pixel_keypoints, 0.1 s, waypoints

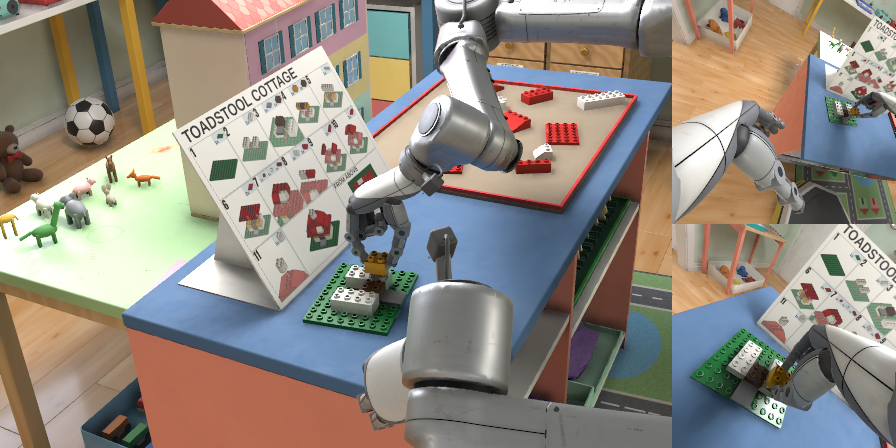R 63 48 1284, 7 88 47, -94 -10 33, 13, tips 15 31 134, 16 72 135, 7 49 68, -12 46 60. L 105 144 855, 53 16 84, 81 -40 -43, 104, tips 9 10 133, 25 -112 135, 6 -113 135, -11 -113 131. Base. Camera 716, -7 -88 -48

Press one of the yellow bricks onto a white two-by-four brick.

R537441501548551502534548499t497529489i505472490m500499501r500500500 L547712500 B500500500
